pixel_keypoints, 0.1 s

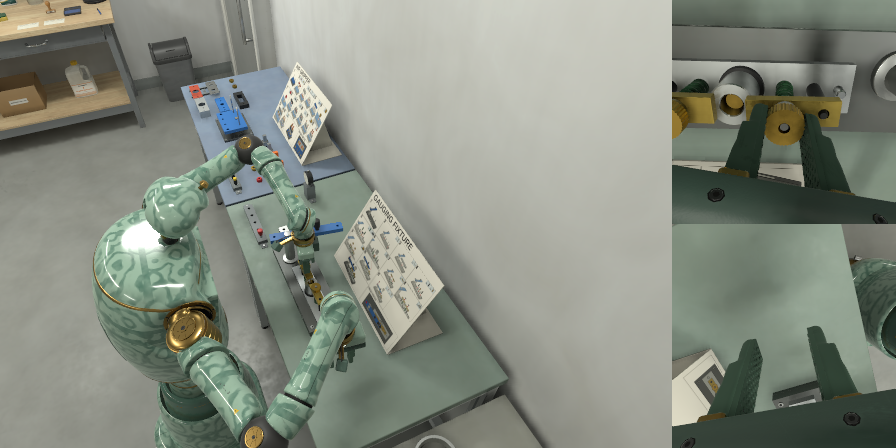R 11 335 1130, 2 70 71, -96 20 -17, 38. L -96 133 1464, 1 70 71, -20 -70 69, 27. Base. Camera 1252, -2 -70 -71

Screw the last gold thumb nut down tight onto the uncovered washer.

R503662500 L467522500470556493468564506 B500500500
